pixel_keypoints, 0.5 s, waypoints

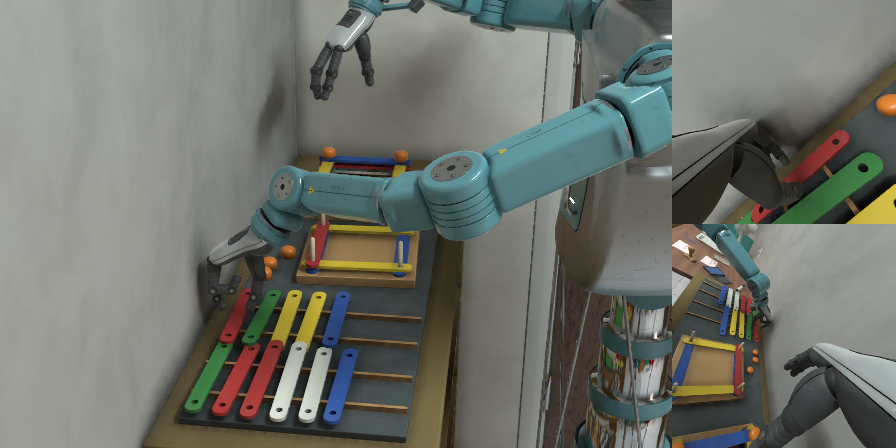R 19 -249 1906, 0 91 41, -73 28 -62, 96, tips 15 -12 123, 21 106 124, 4 106 125. L -157 124 1651, 0 93 36, 99 4 -11, 16, tips 15 -25 124, 15 -69 126, 7 -43 74. Base. Camera 834, -1 -91 -41

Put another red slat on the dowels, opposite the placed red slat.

R510196500 L395519504408625504389624504t500500500i500500500m500500499 B500500500
